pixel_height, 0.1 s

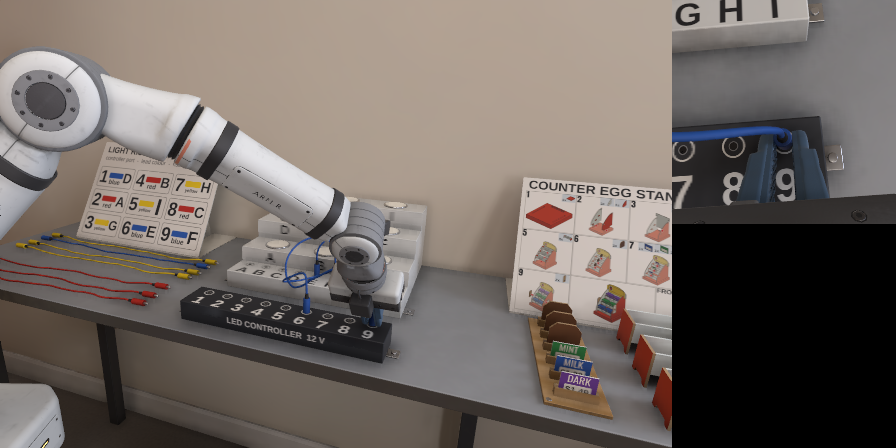R 75 367 670, 18 84 51, 95 -1 -32, 12. Base. Camera 427, 1 29 96, 100 -3 0

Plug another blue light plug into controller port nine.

R370321050499500501488 B500500500
